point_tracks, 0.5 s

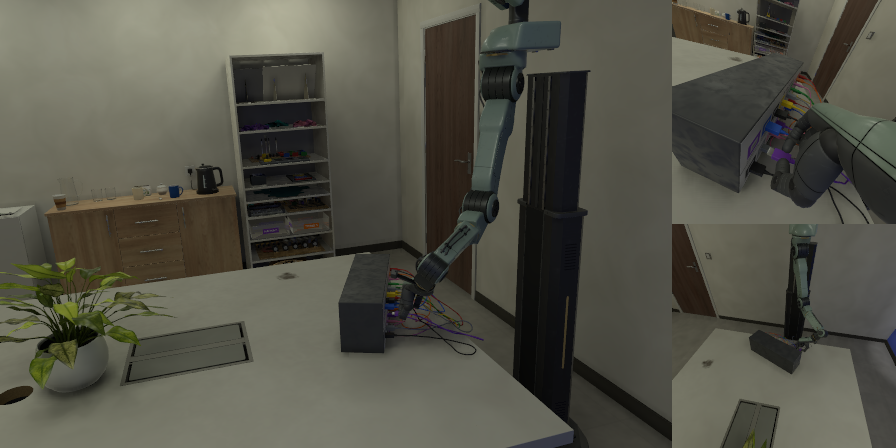R 208 291 1621, -28 91 32, 14 -29 95, 4, tips 23 39 128, 24 70 131, 8 55 75, -13 52 67. Base. Camera 1574, -5 -96 -26
0: (412.4, 281.7, 1.583)
1: (400.0, 316.1, 1.610)
2: (400.1, 312.6, 1.633)
3: (0.023, 0.039, 0.128)
4: (0.024, 0.070, 0.131)
5: (0.008, 0.055, 0.075)
6: (-0.013, 0.052, 0.067)
base: (0.000, 0.000, 0.000)

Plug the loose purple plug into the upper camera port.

0: (405.6, 281.3, 1.586)
1: (393.7, 315.5, 1.615)
2: (393.9, 312.6, 1.634)
3: (0.024, 0.044, 0.126)
4: (0.025, 0.064, 0.128)
